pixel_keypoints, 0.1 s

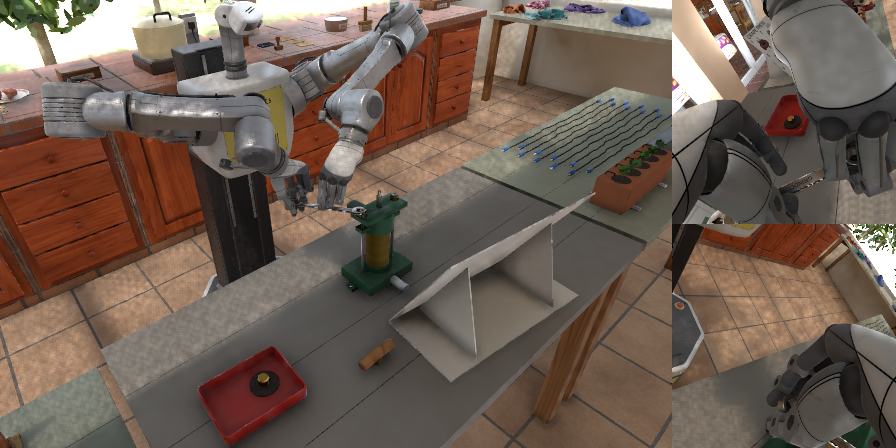R -94 -39 1051, 18 84 51, 34 -54 77, 5, tips 17 39 135, 26 61 136, 6 61 136, -11 43 71. L -23 -43 1026, -18 82 55, 27 -50 83, 10, tips 17 -32 122, 18 -69 124, 7 -47 80, -11 -43 71. Base. Camera 765, -3 -82 -57

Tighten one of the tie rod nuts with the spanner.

R448402504459476504463467504t500500500i499500500m500500500r500501500 L499399495492465495488473501t501500500i501500500m500500500r500500500 B500500500
